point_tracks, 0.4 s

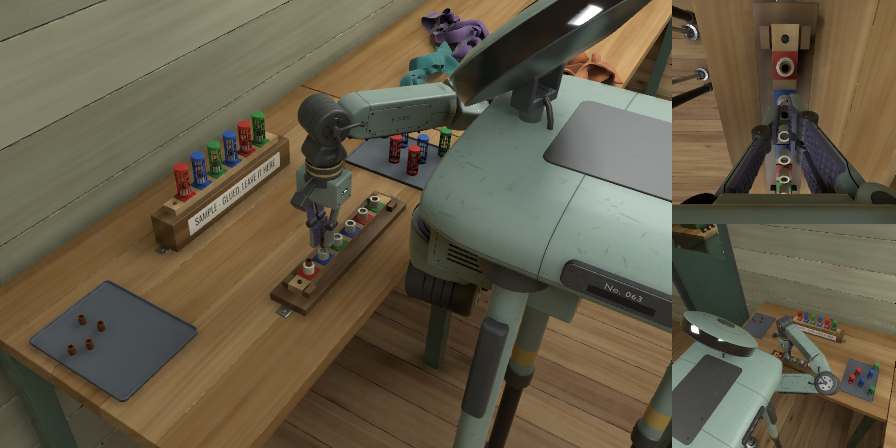R -23 23 1224, -1 77 63, -84 -35 41, 9. Base. Camera 882, 1 -77 -63
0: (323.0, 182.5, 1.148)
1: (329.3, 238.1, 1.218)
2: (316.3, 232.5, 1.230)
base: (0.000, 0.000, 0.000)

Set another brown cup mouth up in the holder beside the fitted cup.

0: (323.2, 184.1, 1.150)
1: (329.1, 239.3, 1.221)
2: (317.0, 234.0, 1.232)
